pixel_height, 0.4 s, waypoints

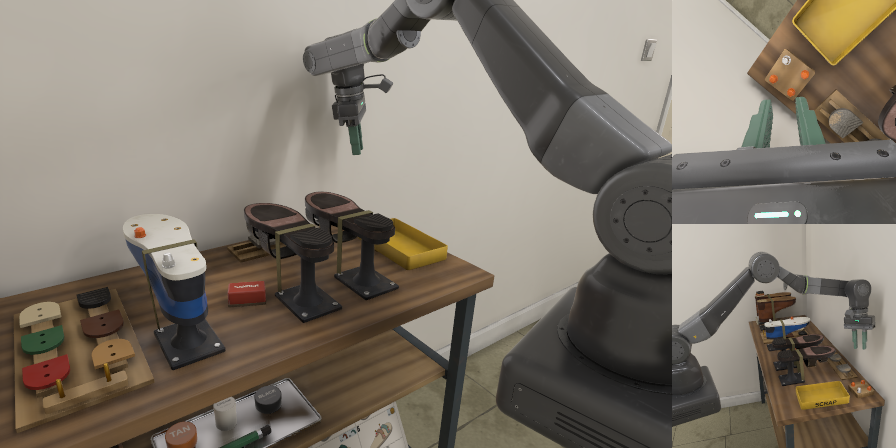R 55 239 1099, 16 98 11, -20 14 -97, 24. Base. Camera 452, 0 37 93, 100 -1 0

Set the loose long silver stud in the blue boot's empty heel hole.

R355187104488518519500 B500500500
